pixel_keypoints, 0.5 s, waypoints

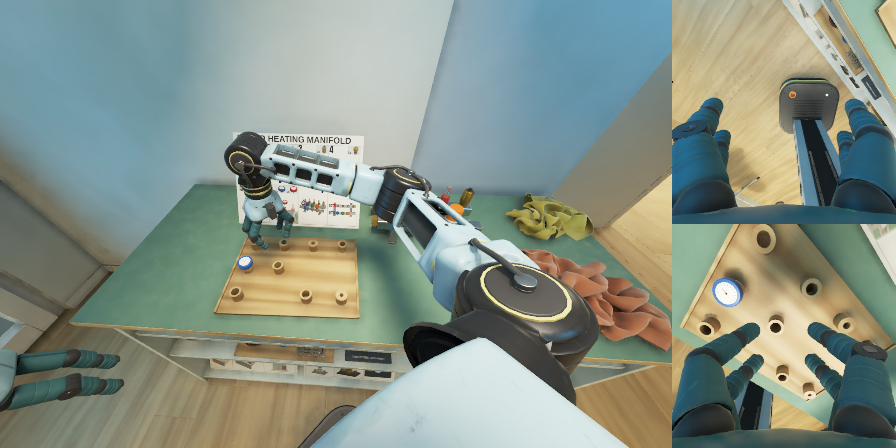R -165 28 579, 1 73 69, 77 -45 46, 44, tips 19 -30 131, 19 30 131, -19 30 131, -19 -30 131. L -346 225 261, 0 72 69, 75 -45 48, 112, tips 19 66 131, 19 -66 131, -19 -66 131, -19 66 131. Base. Head -41 44. Camera 551, 0 -72 -69

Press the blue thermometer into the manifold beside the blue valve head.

R389494533396558513412528545t500500500i500501501m500500500r500500500 L104758500 B500500500
